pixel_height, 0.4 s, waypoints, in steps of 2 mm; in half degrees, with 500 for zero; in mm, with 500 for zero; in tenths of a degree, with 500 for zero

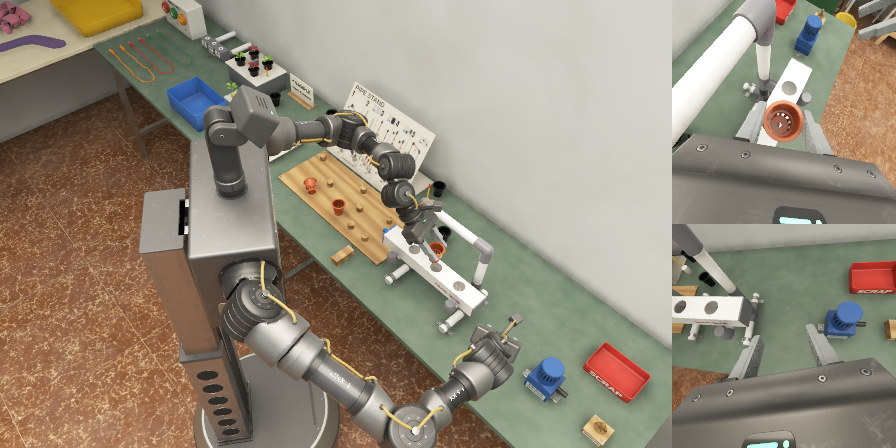R 421 1279 707, 39 70 59, 84 -1 -55, 60. L 286 1255 966, 58 72 -38, -54 -1 -84, 48. Base. Camera 2294, 0 76 65, 100 0 0

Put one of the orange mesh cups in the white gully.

R499334508 L462270510501497501498 B500500500
